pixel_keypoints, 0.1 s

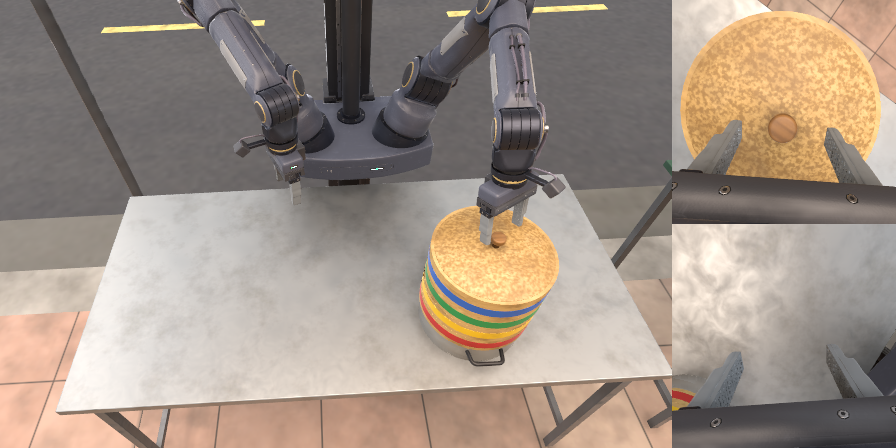R -111 -86 1045, 2 66 75, -46 -66 59, 80. L 336 9 908, 12 76 64, -84 41 -34, 80. Base. Camera 1796, -2 -65 -76

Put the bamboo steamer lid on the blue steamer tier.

R446383500 L672421490647512491682481491 B500500500
